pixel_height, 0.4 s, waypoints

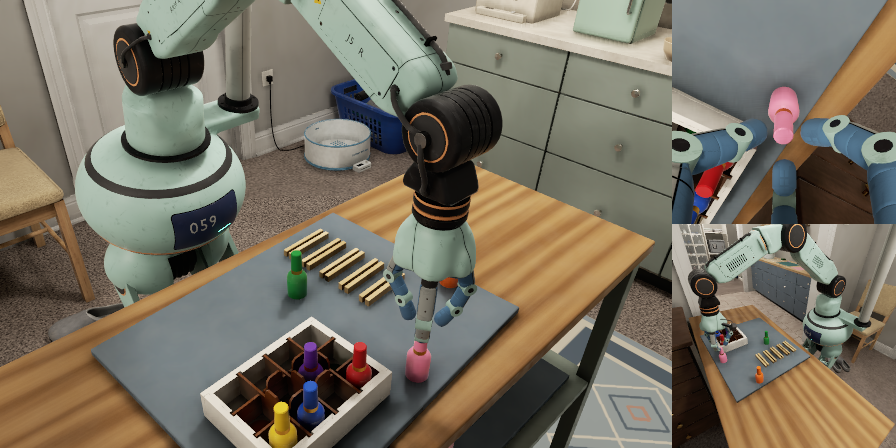R 115 476 510, -1 100 -1, 73 0 -69, 28, tips 0 -22 146, 19 11 146, -19 11 146. Base. Camera 586, 1 55 83, 100 -1 0

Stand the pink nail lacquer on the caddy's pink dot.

R424311110500500500499t500500500i500500500m500500500 B500500500
